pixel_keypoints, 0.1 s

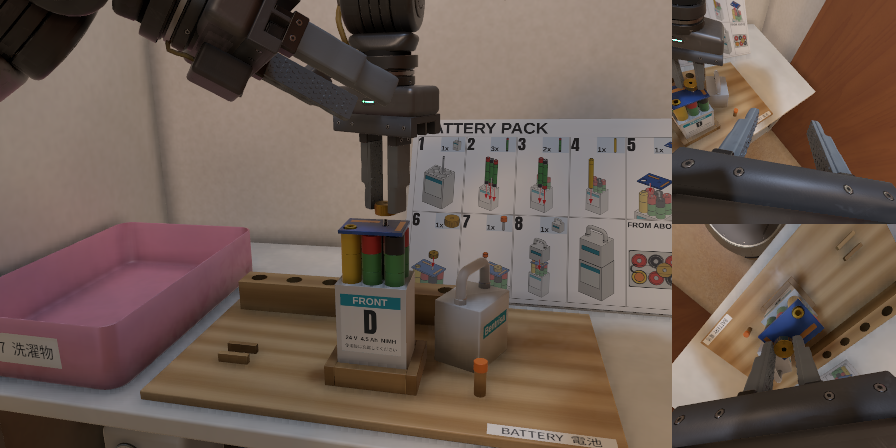R 54 -27 655, 3 96 27, -69 -17 71, 23. L 15 -95 440, 85 40 34, 37 2 -93, 60. Camera 1178, -4 -96 -27

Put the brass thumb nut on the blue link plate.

R547309504561480507536472501 L369179499
